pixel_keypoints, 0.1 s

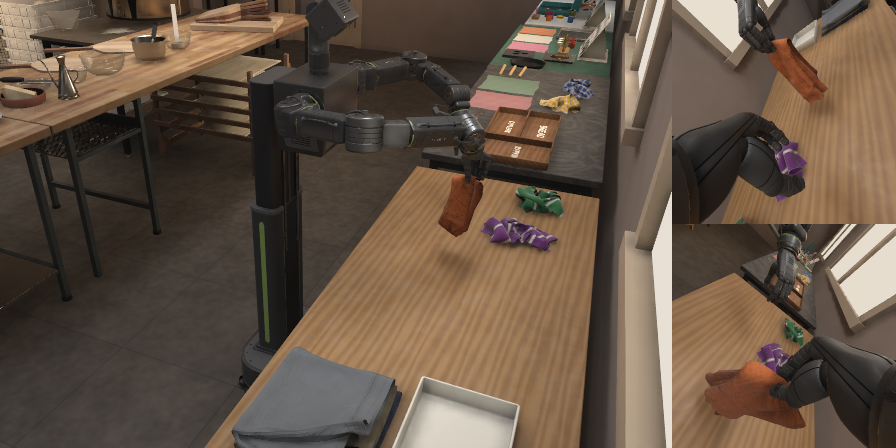R 386 -132 1710, -1 87 49, 56 -40 73, 2, tips 13 29 105, 18 43 106, 7 43 106, -11 40 103, -23 40 92. L 414 -227 1978, -2 87 49, -28 -48 83, 44, tips 13 -11 105, 18 -68 106, 3 -68 106, -11 -68 102, -23 -70 92. Base. Camera 1836, 1 -87 -49

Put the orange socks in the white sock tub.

R637372500632431502633429498t503534482i498481490m498489494r500499499l500500500 L627346500617391502628404498t500500500i500500500m501501499r500500500l500500500 B514437500
